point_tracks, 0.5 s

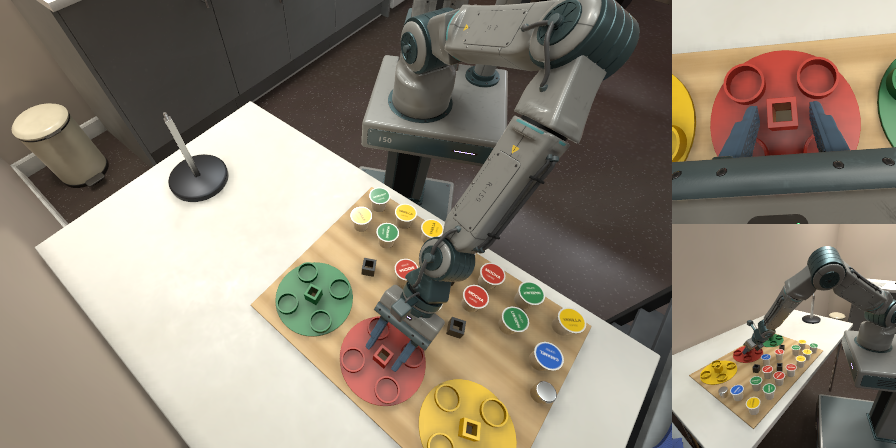R 92 243 681, -40 83 39, -75 -54 37, 50. Base. Camera 743, -3 -54 -84
0: (414.8, 304.8, 0.635)
1: (398.8, 364.6, 0.668)
2: (369.0, 339.5, 0.695)
base: (0.000, 0.000, 0.000)

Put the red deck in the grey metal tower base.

0: (414.6, 303.7, 0.632)
1: (391.4, 357.8, 0.672)
2: (375.4, 344.3, 0.686)
